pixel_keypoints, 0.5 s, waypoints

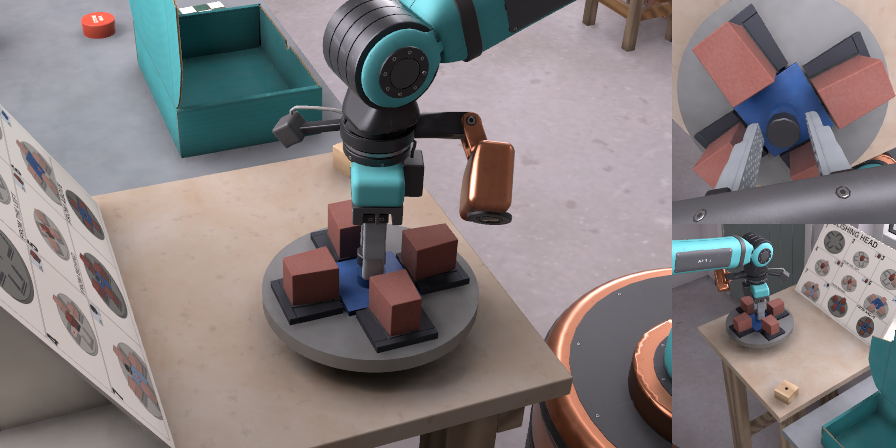R 37 28 1051, -1 81 59, -1 -59 81, 41. Camera 725, 1 -81 -58

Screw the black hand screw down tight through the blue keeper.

R538390500533549516536530485
